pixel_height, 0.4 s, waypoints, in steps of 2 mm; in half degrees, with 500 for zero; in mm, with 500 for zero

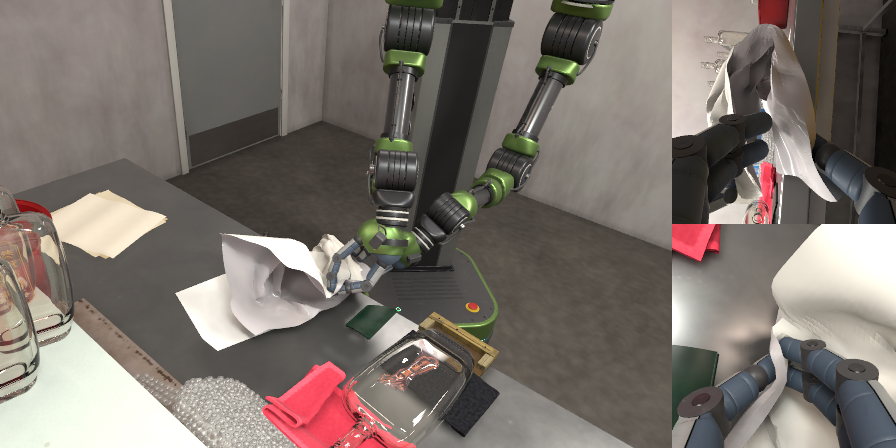R 44 580 683, -65 68 -33, -74 -50 44, 0, tips 0 -7 146, 12 4 148, -12 3 146. L 99 639 834, -88 1 -47, 1 100 0, 19, tips 0 18 145, 12 -17 147, -12 -18 146. Camera 1403, 4 55 84, 100 -7 0

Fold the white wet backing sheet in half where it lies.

R336284412t500515493i500486493m500491496 L359261382500500500486t500492500i500508500m500506500
